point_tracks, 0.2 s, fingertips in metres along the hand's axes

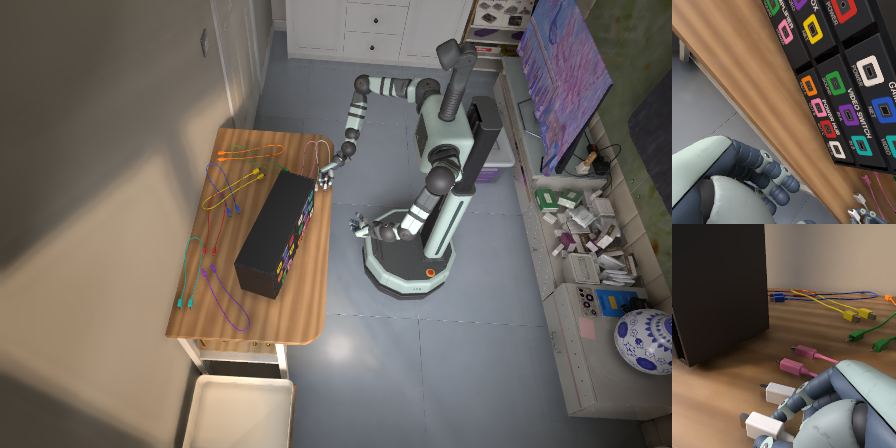R -49 -177 2083, -6 99 14, -100 -6 -2, 3, tips 13 28 103, 13 50 105, 6 38 54, -8 36 49. L 74 -22 1745, -34 -68 65, 45 -72 -52, 24, tips 12 -21 104, 18 -58 106, 3 -57 105, -10 -58 102. Base. Camera 1658, 5 -55 -83
0: (325.9, 158.7, 2.067)
1: (326.9, 185.0, 2.084)
2: (321.8, 184.6, 2.083)
3 thumb: (0.013, 0.028, 0.103)
4 index: (0.013, 0.050, 0.105)
5 middle: (0.006, 0.038, 0.054)
6 ring: (-0.008, 0.036, 0.049)
10: (365.9, 239.1, 1.667)
11: (356.7, 213.2, 1.733)
12: (351.3, 221.4, 1.756)
13 thumb: (0.012, -0.021, 0.104)
14 index: (0.018, -0.058, 0.106)
15 middle: (0.003, -0.057, 0.105)
16 ring: (-0.010, -0.058, 0.102)
base: (0.000, 0.000, 0.000)

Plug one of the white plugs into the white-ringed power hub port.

0: (326.2, 156.7, 2.056)
1: (326.8, 183.1, 2.072)
2: (322.5, 182.9, 2.072)
3 thumb: (0.013, 0.032, 0.102)
4 index: (0.014, 0.046, 0.103)
5 middle: (0.006, 0.038, 0.055)
6 ring: (-0.008, 0.035, 0.049)
10: (365.9, 239.1, 1.667)
11: (356.7, 213.2, 1.733)
12: (351.3, 221.3, 1.756)
13 thumb: (0.013, -0.021, 0.104)
15 middle: (0.004, -0.057, 0.105)
